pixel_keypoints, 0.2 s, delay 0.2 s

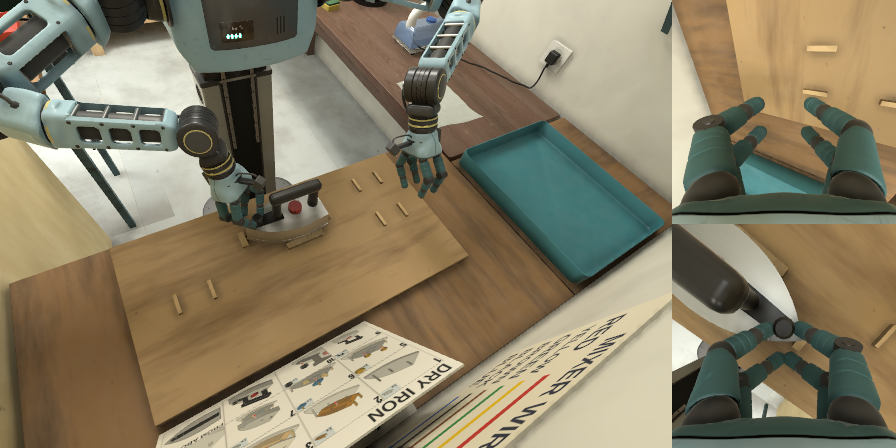R -191 -18 731, 19 64 75, -36 75 -55, 16, tips 18 -16 130, 19 16 130, -19 6 127, -19 -6 127. L 194 -91 775, 9 81 57, -50 -46 73, 40, tips 19 28 131, 19 -28 131, -19 -28 131, -19 28 131. Base. Camera 1507, 13 -54 -83

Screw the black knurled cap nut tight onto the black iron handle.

R393420509421476503408494501t500497500i500503500m500503500r500497500 L584367500572433503591449497t500500500i500499500m500499500r500500500 B500500500
